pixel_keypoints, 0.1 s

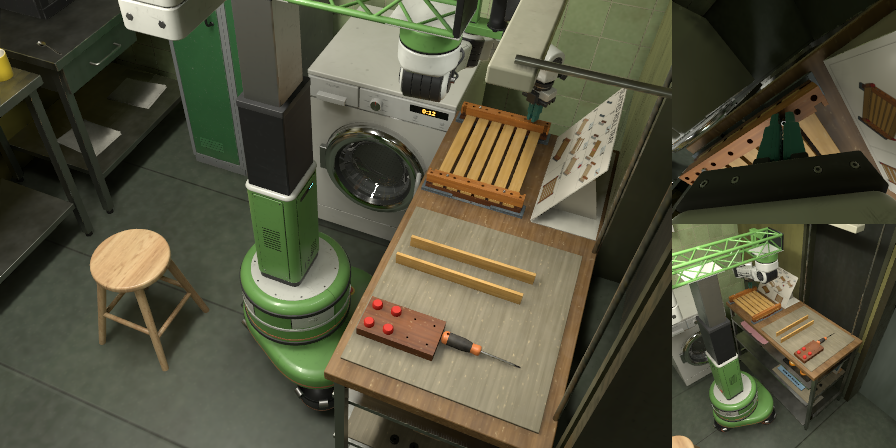R 655 -358 2188, 1 68 74, 66 55 -51, 7. Base. Camera 2311, -1 -68 -73

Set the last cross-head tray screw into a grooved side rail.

R703295501689335502700344499 B500500500
